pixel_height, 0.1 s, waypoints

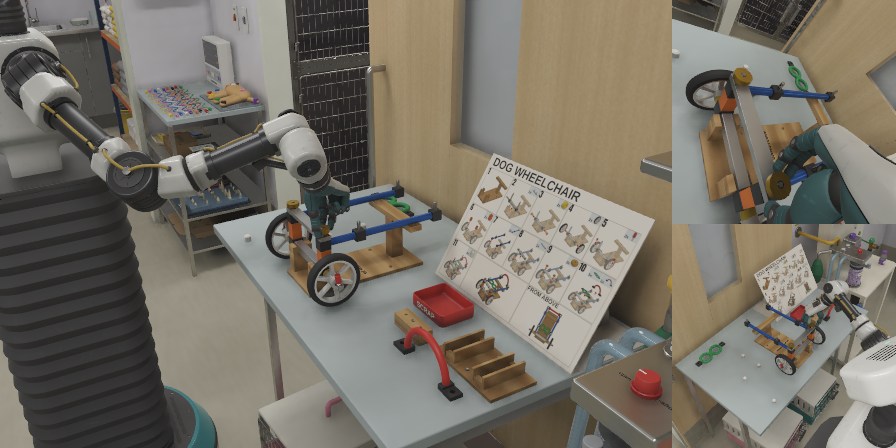R -55 563 1204, 0 100 0, 34 0 94, 31, tips 15 24 124, 24 69 126, 7 70 126, -10 40 66, -21 39 59. Base. Camera 734, -2 42 91, 100 5 0

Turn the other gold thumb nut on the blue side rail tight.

R322226171500477500493t500503500i500496500m500497500r500500499l499500499 B500500501
